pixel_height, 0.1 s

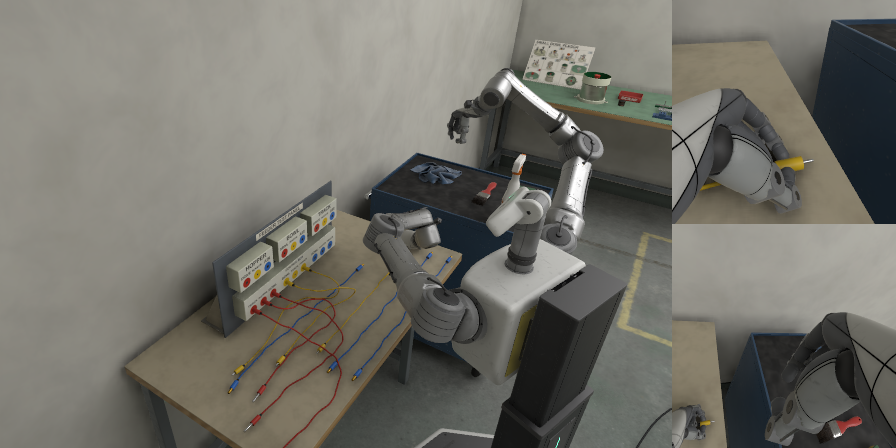R 418 709 1631, -16 99 -6, -33 0 94, 9, tips 17 32 122, 18 69 124, 6 47 80, -10 43 72. L 313 1168 1647, 31 81 50, 85 0 -53, 0, tips 18 -39 122, 19 -63 123, 7 -47 73, -11 -44 65. Base. Camera 1171, 0 54 84, 100 -1 0

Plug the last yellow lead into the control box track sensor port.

R454139462500500500499t500500500i500500500m500500500r500500500 L412242016t501490497i501509496m500500497r500499498 B500500500
